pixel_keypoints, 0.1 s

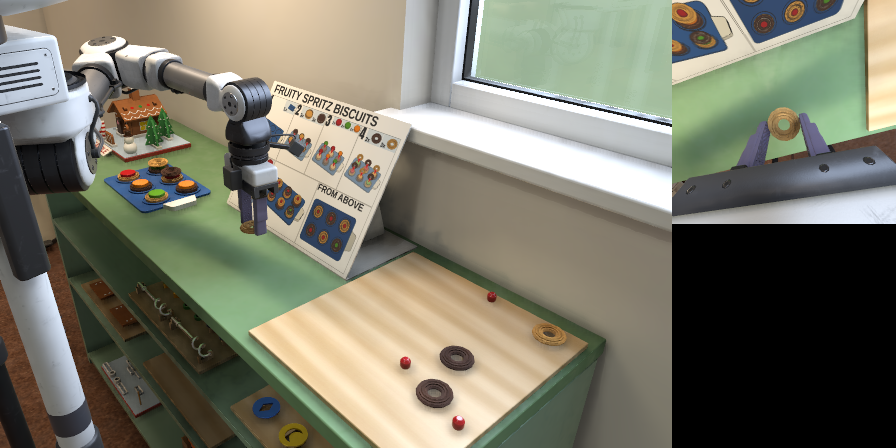R -149 -3 1005, -2 89 45, 58 37 -72, 42. Camera 560, 0 -89 -46

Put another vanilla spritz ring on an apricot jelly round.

R402390543398472537413488545
